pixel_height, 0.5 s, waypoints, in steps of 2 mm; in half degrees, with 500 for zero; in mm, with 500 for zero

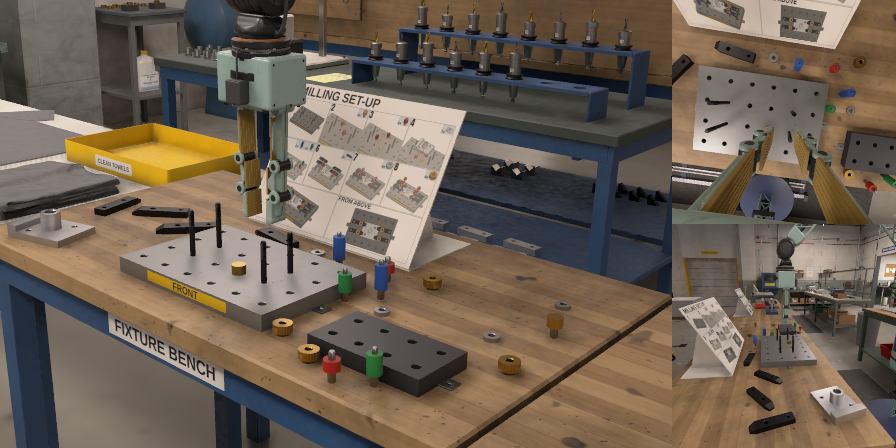R -111 432 1386, 0 100 0, 74 0 -67, 42. Camera 1436, 0 32 95, 100 -1 0

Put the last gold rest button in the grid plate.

R377216502500500500500
